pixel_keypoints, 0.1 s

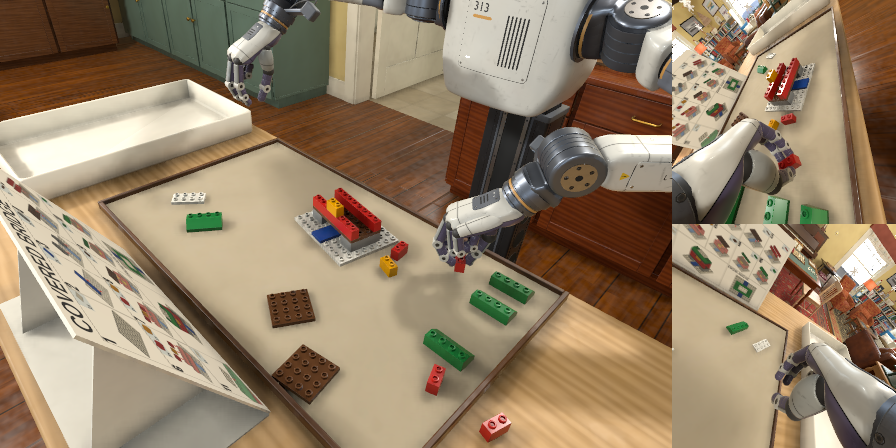R -167 -259 924, -3 81 59, -86 28 -43, 17, tips 15 30 124, 24 63 125, 7 63 125, -10 40 66, -21 39 60. L 203 53 737, -3 81 59, 97 16 -17, 11, tips 15 -34 124, 24 -60 125, 6 -60 125, -10 -41 57, -21 -39 52. Base. Camera 519, 3 -81 -59

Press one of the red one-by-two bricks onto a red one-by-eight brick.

R412216500t500500500i500500500m500500500r500500499l500500500 L627421480619521485607520480t501483495i499509497m500508497r499499499l500499499
